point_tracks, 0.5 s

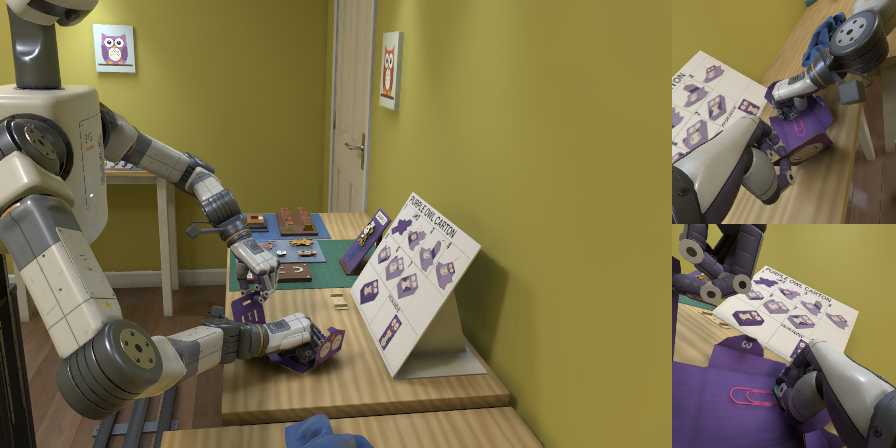R -50 256 1190, 46 63 62, 73 -67 13, 0, tips 21 45 80, 17 49 125, 6 44 74, -10 40 66, -23 39 59. L -168 170 1255, 3 97 24, -82 -11 56, 0, tips 18 -35 106, 20 -49 107, 7 -44 66, -10 -40 59, -21 -40 54. Base. Camera 593, 3 -96 -28
0: (279.5, 317.3, 1.115)
1: (306.7, 351.7, 1.189)
2: (313.9, 344.9, 1.191)
3: (0.021, 0.045, 0.080)
4: (0.017, 0.049, 0.125)
5: (0.006, 0.044, 0.074)
6: (-0.010, 0.040, 0.066)
7: (-0.023, 0.039, 0.059)
10: (253.3, 248.7, 1.226)
11: (253.6, 301.3, 1.260)
12: (260.5, 303.0, 1.249)
13: (0.018, -0.035, 0.106)
14: (0.020, -0.049, 0.107)
15: (0.007, -0.044, 0.066)
16: (-0.010, -0.040, 0.059)
17: (-0.021, -0.040, 0.054)
base: (0.000, 0.000, 0.000)

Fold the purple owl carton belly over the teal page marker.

0: (279.0, 320.2, 1.117)
1: (305.5, 354.9, 1.190)
2: (312.8, 348.2, 1.193)
4: (0.019, 0.036, 0.120)
5: (0.006, 0.044, 0.075)
10: (267.5, 248.8, 1.203)
11: (261.0, 299.4, 1.247)
12: (268.1, 302.5, 1.237)
13: (0.018, -0.041, 0.103)
14: (0.022, -0.041, 0.102)
15: (0.007, -0.045, 0.063)
16: (-0.010, -0.042, 0.056)
17: (-0.022, -0.042, 0.051)
